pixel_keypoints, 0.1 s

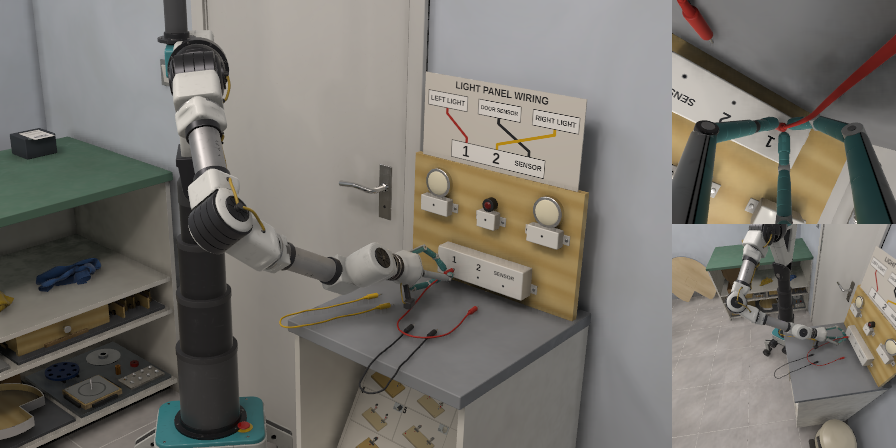R 256 117 2172, 63 10 77, -73 -23 64, 11, tips 0 -14 198, 10 6 198, -9 6 198. Base. Camera 927, 0 -94 -35

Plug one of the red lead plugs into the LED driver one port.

R577572499610574500603571497t500509498i489494496m511494496 B500500500
